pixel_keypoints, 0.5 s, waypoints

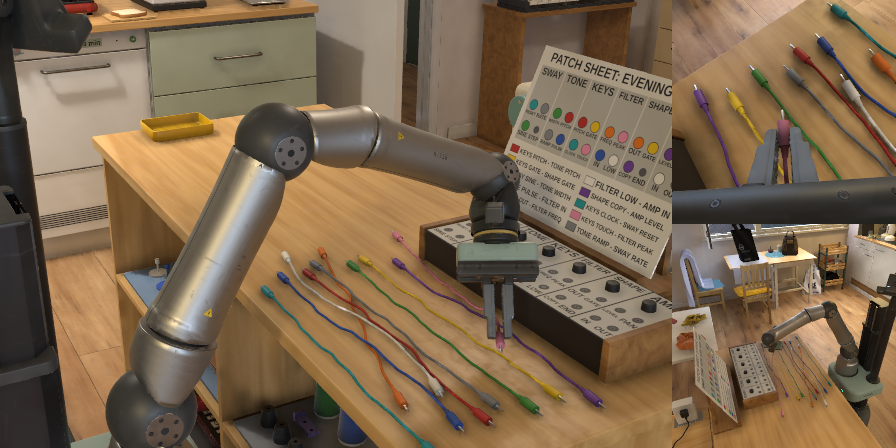R 226 146 1252, -1 95 -30, -100 1 9, 11. Base. Camera 677, 0 -92 -39

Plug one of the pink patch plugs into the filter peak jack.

R665464465678590505664590510 B500500500
